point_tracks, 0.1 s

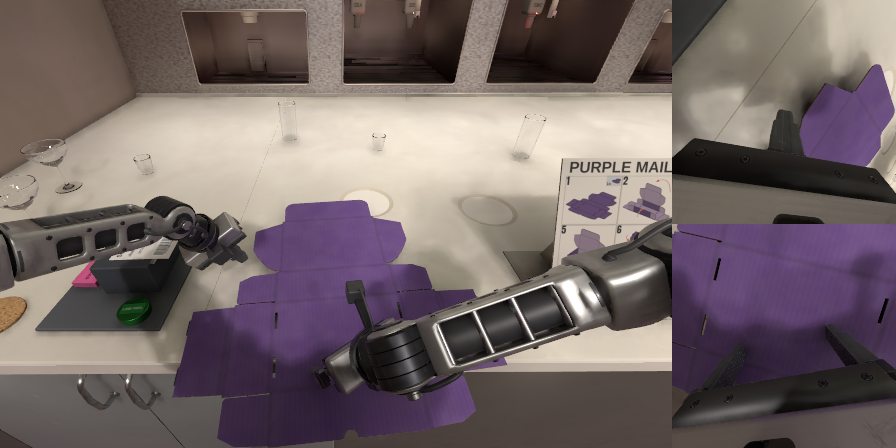R 20 216 520, -23 36 90, 84 -40 37, 110. L -210 71 684, 28 39 88, 79 -61 2, 0. Base. Head -1 38. Camera 510, 0 -79 -62
0: (370.7, 353.0, 0.412)
1: (313.3, 374.0, 0.496)
2: (377.1, 331.2, 0.544)
10: (204.4, 236.1, 0.579)
11: (243.5, 252.4, 0.684)
12: (236.3, 258.0, 0.684)
base: (0.000, 0.000, 0.000)
head: (-0.016, 0.666)

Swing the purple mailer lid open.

0: (370.6, 360.1, 0.415)
1: (314.1, 376.2, 0.503)
2: (377.4, 332.8, 0.548)
10: (212.6, 238.0, 0.589)
11: (253.1, 252.1, 0.693)
12: (246.5, 258.0, 0.693)
